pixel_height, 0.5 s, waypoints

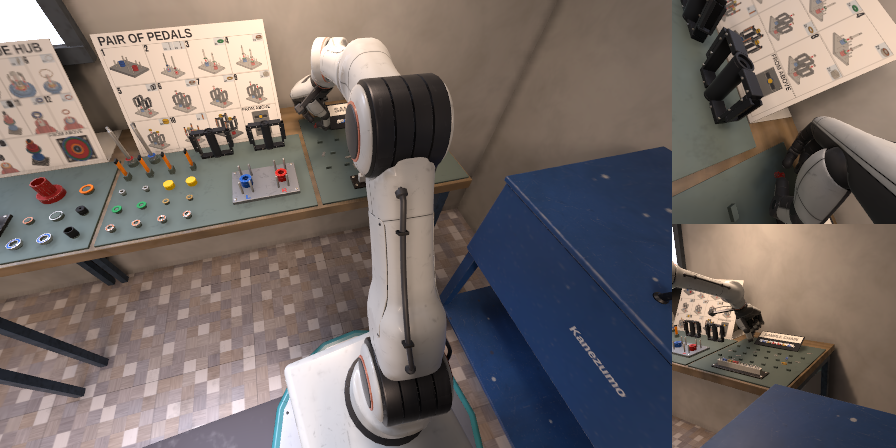R -68 506 818, 21 95 24, -69 -3 72, 7, tips 24 46 155, 25 87 157, 9 62 105, -14 57 94, -30 56 84. Base. Camera 510, -1 78 62, 100 1 0

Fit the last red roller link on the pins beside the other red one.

R316125000501500499494t500505500i500496500m500500500r500500499l500500499 B500500500
